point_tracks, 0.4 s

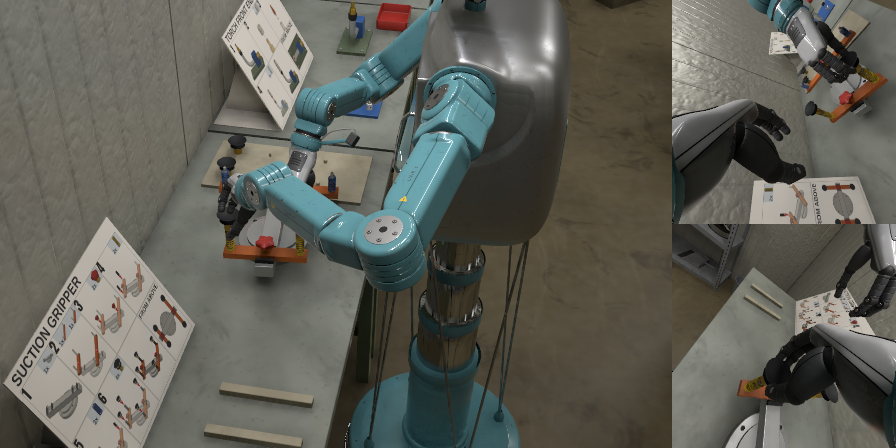R -78 -22 1848, -1 78 63, -48 55 -68, 36, tips 15 20 125, 24 71 126, 7 70 126. L -199 -7 1668, -43 67 61, 19 73 -66, 52, tips 16 -13 125, 24 -80 125, 6 -80 125. Base. Camera 2167, 1 -78 -63
0: (296.1, 165.0, 1.772)
1: (303.9, 205.3, 1.867)
2: (290.2, 219.9, 1.829)
3: (0.015, 0.020, 0.125)
4: (0.024, 0.071, 0.126)
5: (0.007, 0.070, 0.126)
10: (252.1, 174.2, 1.595)
11: (230.2, 233.5, 1.645)
12: (225.9, 205.5, 1.692)
13: (0.016, -0.013, 0.125)
14: (0.024, -0.080, 0.125)
15: (0.006, -0.080, 0.125)
base: (0.000, 0.000, 0.000)

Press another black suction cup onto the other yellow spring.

0: (296.4, 168.7, 1.778)
1: (302.3, 210.6, 1.868)
2: (292.2, 221.4, 1.839)
3: (0.016, 0.034, 0.122)
4: (0.023, 0.064, 0.124)
5: (0.006, 0.063, 0.124)
10: (252.1, 174.2, 1.595)
11: (230.3, 233.5, 1.645)
12: (225.9, 205.4, 1.692)
13: (0.015, -0.014, 0.125)
14: (0.024, -0.081, 0.125)
